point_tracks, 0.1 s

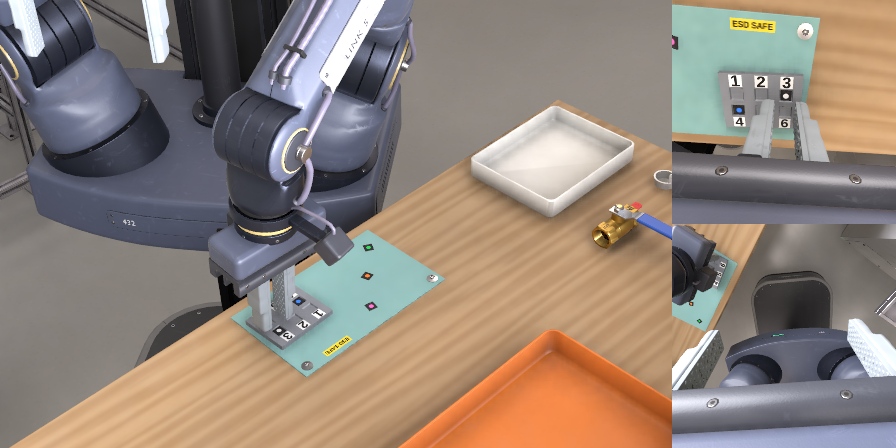R -219 -164 1018, 5 77 63, -98 -7 17, 110. L -64 88 1138, 0 74 67, -74 45 -50, 17. Camera 811, -5 -77 -63
0: (68.3, -82.5, 0.943)
1: (163.2, 45.6, 1.008)
2: (27.7, 39.0, 1.029)
10: (266.5, 221.7, 1.057)
11: (257.6, 318.5, 1.128)
12: (285.2, 300.8, 1.147)

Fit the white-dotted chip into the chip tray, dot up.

0: (68.1, -82.6, 0.943)
1: (163.0, 45.6, 1.008)
2: (27.6, 39.1, 1.029)
10: (266.4, 218.5, 1.054)
11: (257.4, 316.0, 1.125)
12: (285.1, 298.3, 1.143)
